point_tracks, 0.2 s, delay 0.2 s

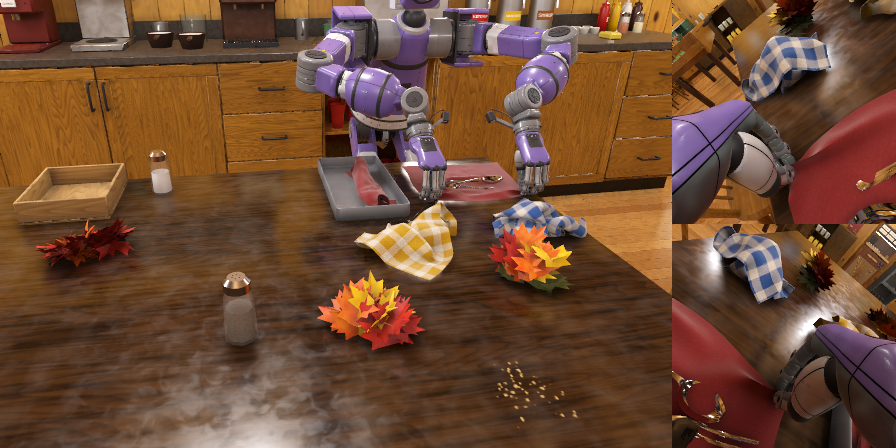R 233 -73 1269, 0 90 43, 23 42 -88, 0, tips 15 44 122, 20 58 125, 5 55 124, -12 53 122. L 466 -85 1296, 0 90 43, -12 -43 89, 0, tips 16 -45 122, 21 -57 125, 4 -56 124, -13 -53 122. Base. Camera 1258, 0 -90 -44
0: (434.7, 145.2, 1.218)
1: (429.2, 191.4, 1.278)
2: (432.4, 194.4, 1.261)
3: (0.015, 0.044, 0.122)
4: (0.020, 0.058, 0.125)
5: (0.005, 0.055, 0.124)
6: (-0.012, 0.053, 0.122)
10: (530.7, 141.7, 1.244)
11: (521.1, 187.1, 1.305)
12: (524.7, 190.1, 1.287)
13: (0.016, -0.045, 0.122)
14: (0.021, -0.057, 0.125)
15: (0.004, -0.056, 0.124)
16: (-0.013, -0.053, 0.122)
base: (0.000, 0.000, 0.000)

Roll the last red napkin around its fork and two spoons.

0: (434.3, 141.1, 1.215)
1: (428.4, 187.4, 1.277)
2: (431.7, 190.5, 1.259)
3: (0.017, 0.057, 0.116)
4: (0.020, 0.048, 0.121)
5: (0.005, 0.053, 0.123)
10: (531.1, 137.7, 1.242)
11: (521.5, 183.2, 1.304)
12: (525.2, 186.2, 1.286)
13: (0.017, -0.058, 0.117)
14: (0.021, -0.046, 0.121)
15: (0.004, -0.053, 0.123)
